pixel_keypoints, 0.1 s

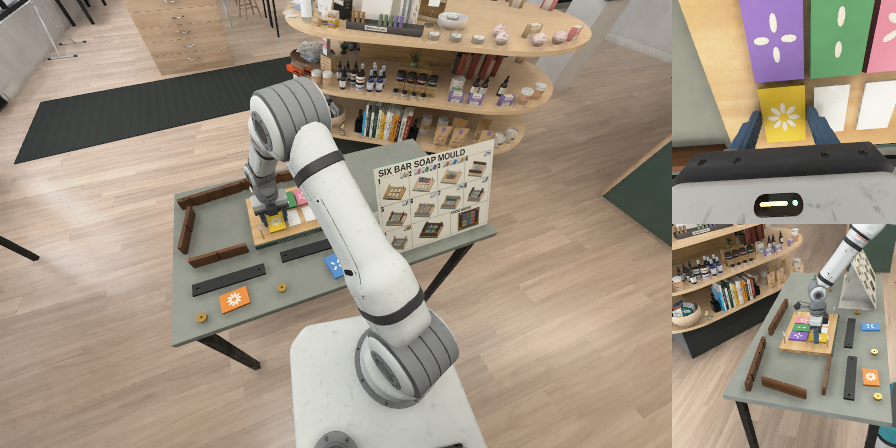R -213 -13 889, 0 60 80, 94 -27 20, 60. Base. Camera 1563, 0 -60 -80

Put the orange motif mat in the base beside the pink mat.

R432456493428496494450486494
